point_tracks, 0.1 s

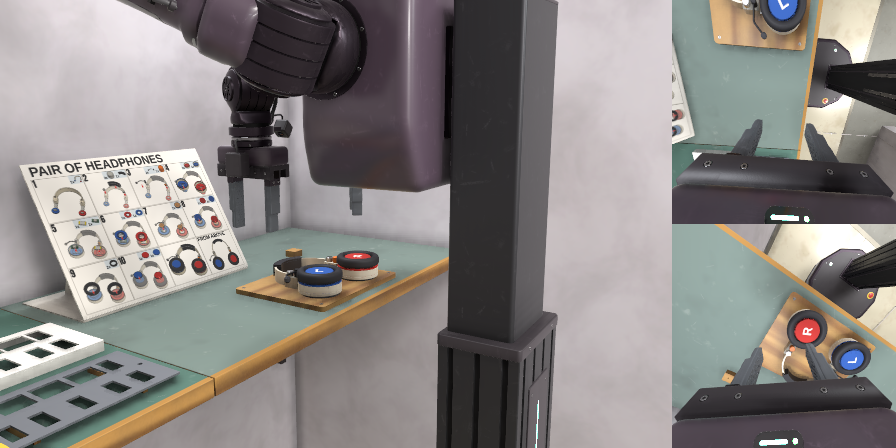R 42 -36 1341, 2 98 19, 5 19 -98, 61. L -130 -3 1013, 1 98 20, 82 10 -57, 61. Base. Camera 375, -1 -98 -20
0: (354.3, 148.9, 1.318)
1: (353.4, 202.7, 1.381)
2: (356.3, 209.0, 1.302)
10: (251.0, 145.6, 0.990)
11: (273.3, 223.5, 0.990)
12: (235.6, 218.4, 1.036)
base: (0.000, 0.000, 0.000)

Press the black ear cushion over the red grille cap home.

done
